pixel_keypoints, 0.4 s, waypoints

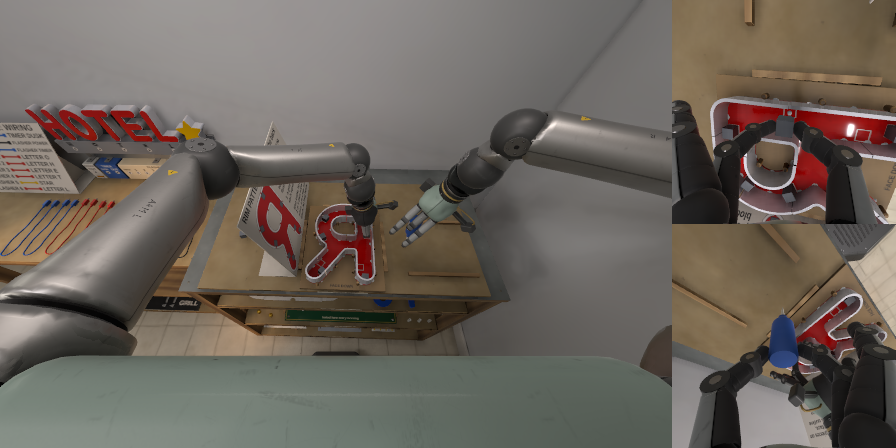R 224 -9 634, -19 41 89, -72 55 -41, 28, tips 0 -24 144, 23 77 145, 0 22 147, -23 78 145. L 104 6 766, 20 42 88, -3 90 -43, 18, tips 0 19 145, 23 -100 132, 0 -16 146, -23 -100 132. Base. Head 0 55. Camera 728, 0 -57 -82

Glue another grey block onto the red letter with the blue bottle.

R605461500583489495576499504t500509497i500500500m500486495r500500500 L526481529529512526530501521t500499500i500500500m500502499r500500500 B500500500
